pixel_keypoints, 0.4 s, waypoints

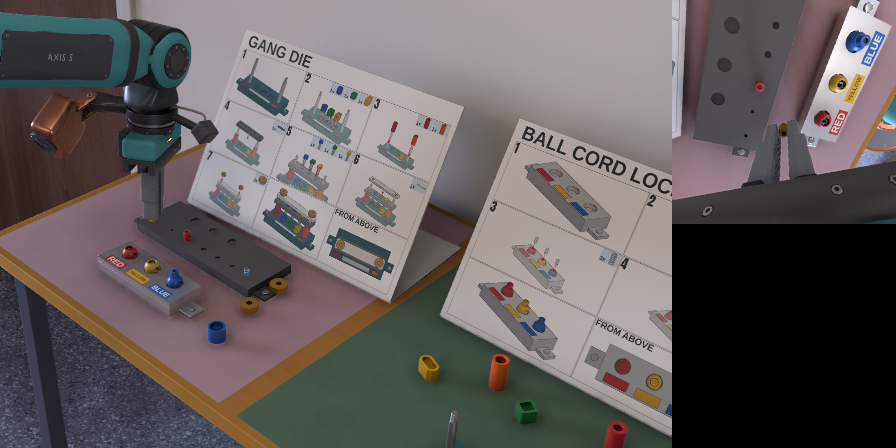R -259 -22 1437, -7 91 42, -18 40 -90, 9. Camera 837, 3 -84 -54

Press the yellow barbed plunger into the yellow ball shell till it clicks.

R336398475324520461314523467
